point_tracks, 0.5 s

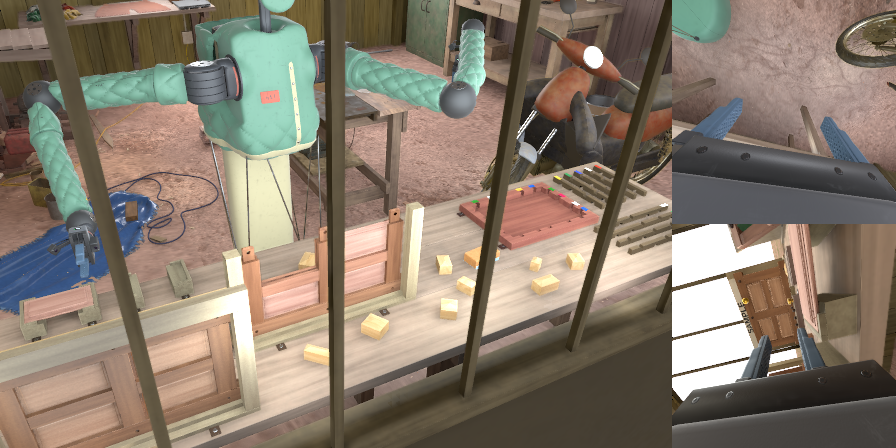R -697 119 1572, 34 56 -75, -2 80 59, 37. L 520 -559 2286, 0 84 54, 86 -27 43, 110. Base. Camera 1038, 0 -84 -54
0: (81.0, 240.6, 1.662)
1: (78.8, 258.1, 1.555)
2: (83.9, 274.0, 1.589)
10: (468.8, 53.1, 2.222)
11: (477.4, 80.4, 2.314)
12: (452.6, 86.0, 2.259)
base: (0.000, 0.000, 0.000)

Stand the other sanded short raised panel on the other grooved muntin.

0: (54.9, 261.9, 1.659)
1: (54.6, 276.8, 1.552)
2: (60.2, 293.3, 1.583)
10: (468.7, 53.0, 2.221)
11: (477.3, 80.4, 2.313)
12: (452.5, 85.9, 2.258)
